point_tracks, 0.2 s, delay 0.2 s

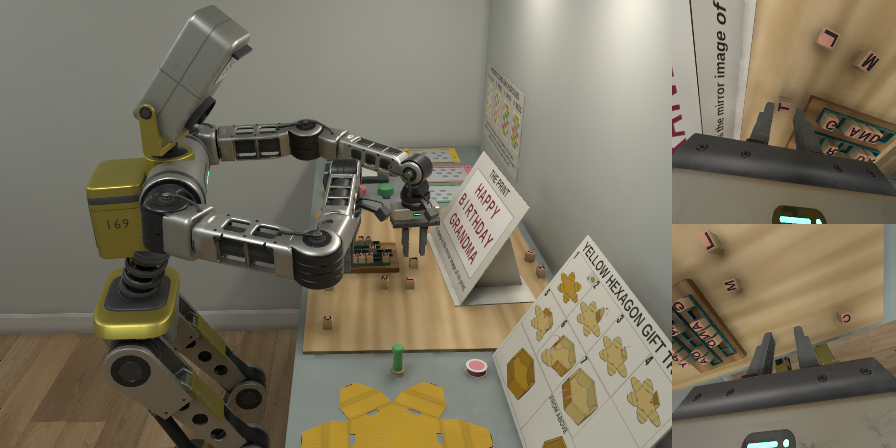R 25 85 1417, 3 90 43, -19 43 -88, 28. L 188 64 1567, 3 90 43, -99 7 -8, 28. Base. Camera 790, -3 -90 -43
0: (345.1, 212.1, 1.366)
1: (348.1, 256.8, 1.439)
2: (344.3, 267.4, 1.396)
10: (414.0, 203.9, 1.515)
11: (403.0, 250.1, 1.565)
12: (422.7, 248.7, 1.569)
base: (0.000, 0.000, 0.000)

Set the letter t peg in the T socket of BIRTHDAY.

0: (345.1, 212.1, 1.366)
1: (348.1, 256.9, 1.439)
2: (344.4, 267.5, 1.396)
10: (413.7, 212.6, 1.525)
11: (402.8, 258.3, 1.574)
12: (422.3, 256.7, 1.579)
